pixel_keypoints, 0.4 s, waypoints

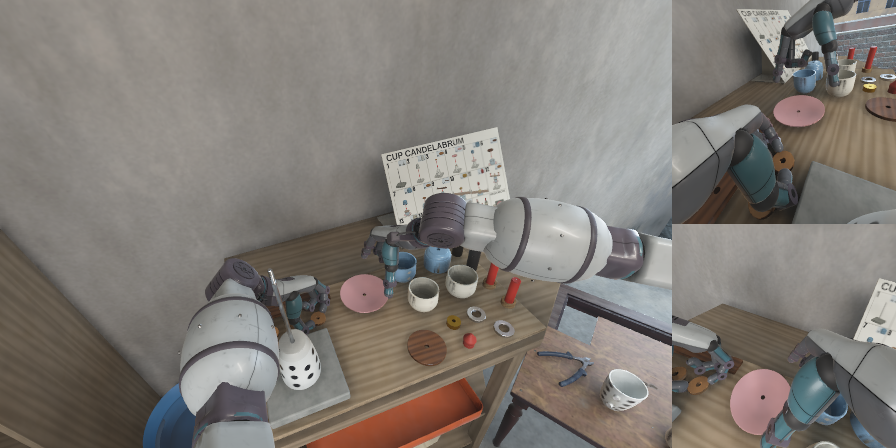R 102 119 768, -21 84 50, -32 -54 78, 86, tips 21 -14 152, 22 130 153, 9 55 93. L -45 240 765, 42 82 38, -49 56 -67, 18, tips 24 -30 133, 26 -83 135, 9 -54 93. Camera 652, -10 -80 -59

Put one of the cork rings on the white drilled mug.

R553510501547588505531550497t500501501i500500500m500500500 L459588501479646508483635494t500495499i501505498m500501495
